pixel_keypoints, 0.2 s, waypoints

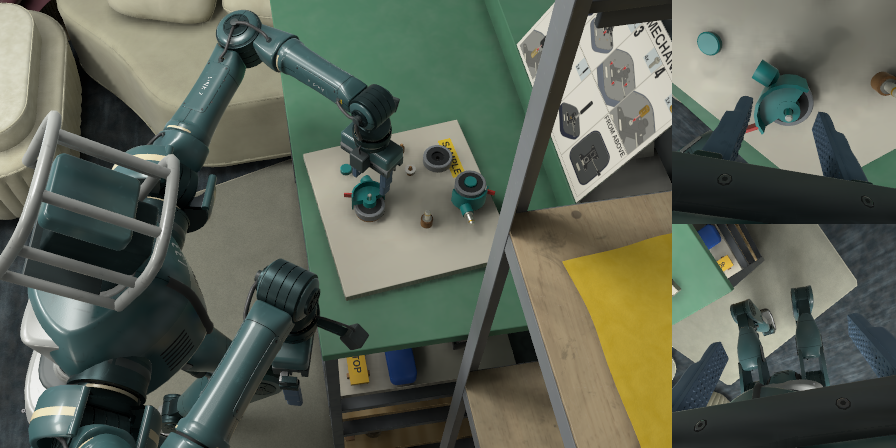R -50 190 1123, 3 54 84, -11 84 -53, 110. L 67 -86 1517, 3 54 84, 76 54 -37, 56. Base. Camera 1337, -3 -54 -84

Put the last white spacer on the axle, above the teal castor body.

R457644500 L553355512562426514539404509 B500500500
